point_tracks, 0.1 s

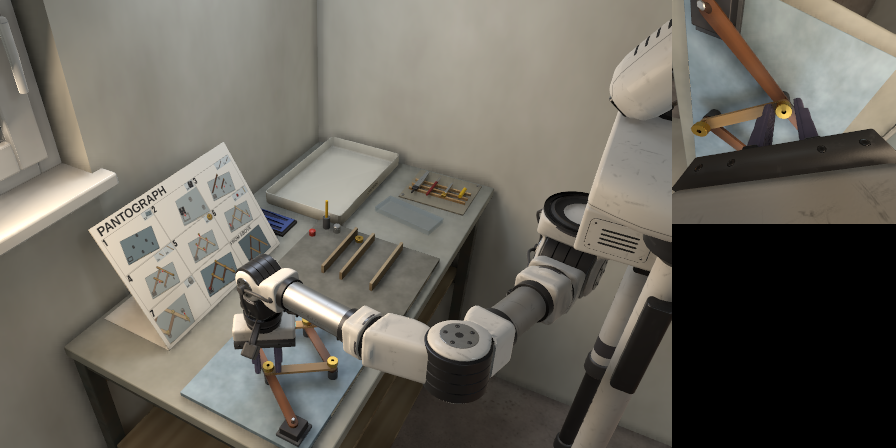R -131 273 1102, -1 81 58, -100 4 -6, 28. Camera 928, 1 -81 -59
0: (262.9, 320.0, 1.032)
1: (279.5, 363.7, 1.103)
2: (254.6, 365.0, 1.100)

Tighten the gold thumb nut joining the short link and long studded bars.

0: (263.2, 320.0, 1.032)
1: (278.1, 359.3, 1.112)
2: (256.0, 369.7, 1.091)
